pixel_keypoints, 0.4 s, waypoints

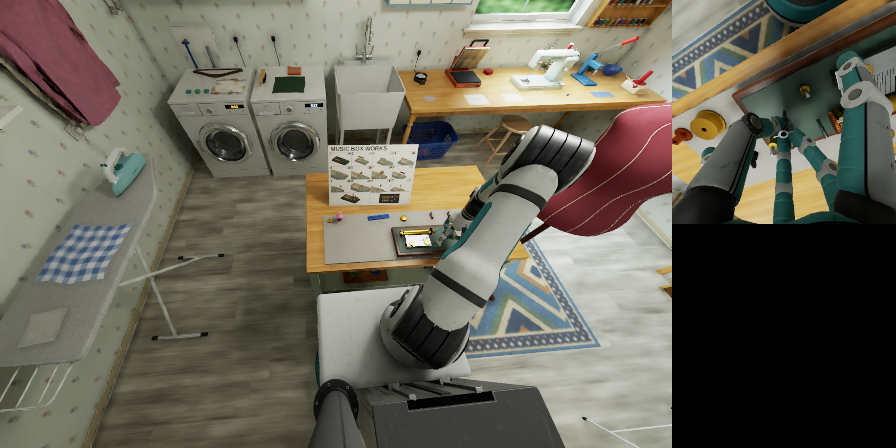R 506 44 982, -1 54 84, -25 -82 52, 7, tips 0 -13 147, 91 -30 144, 7 9 147, -6 8 147, -97 -31 142. Base. Camera 941, 1 -54 -84

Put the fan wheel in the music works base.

R627492502614516505613512498t500506497i502500499m497496498r504495497l496498497 B500500500
